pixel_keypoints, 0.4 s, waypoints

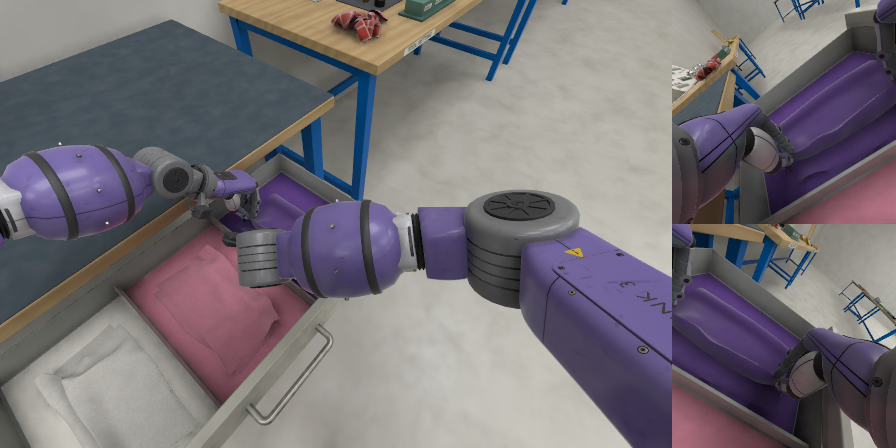R -40 81 609, 0 58 82, 62 -65 45, 0, tips 16 41 123, 23 53 125, 4 51 124, -12 48 122. L -196 -25 684, 0 58 81, -66 61 -44, 0, tips 16 -41 124, 23 -53 125, 5 -50 124, -13 -48 122. Base. Head 6 54. Camera 1279, 0 -58 -81

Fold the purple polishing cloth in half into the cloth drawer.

R473513499473569497480559497t502521490i497486494m500496498r500500500 L395429499406490497413482498t502477490i497515493m500505498r500500500 B500500500
